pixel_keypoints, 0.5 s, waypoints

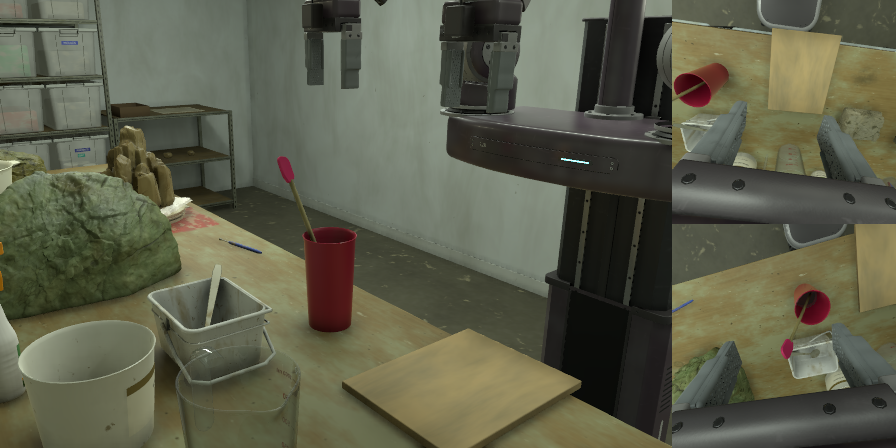R -7 -234 978, 0 96 29, 54 24 -81, 94. L 179 -162 789, -3 96 28, 54 25 -81, 74. Camera 455, 0 -96 -29

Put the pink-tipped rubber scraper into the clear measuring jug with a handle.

R486171591480276590493281585 L593217583582353586564342568
